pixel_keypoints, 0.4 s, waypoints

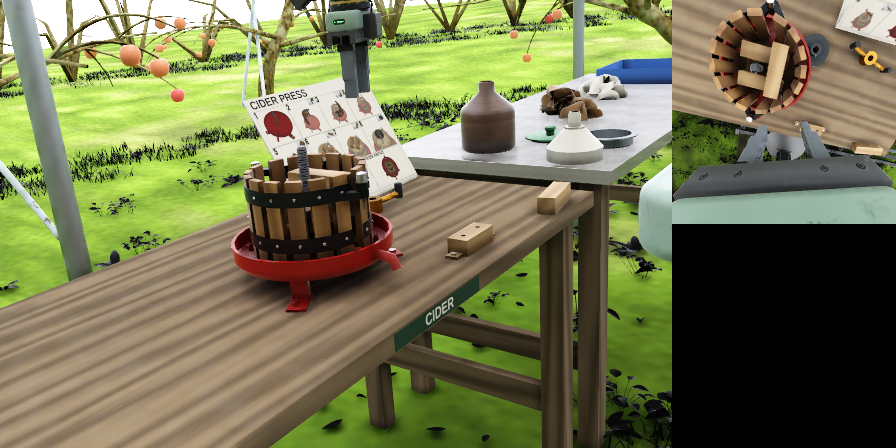R 35 -221 1120, 10 95 31, 35 -32 88, 47. Base. Camera 445, -10 -95 -30

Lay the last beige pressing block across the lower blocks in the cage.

R585230569594341563584331572 B500500500
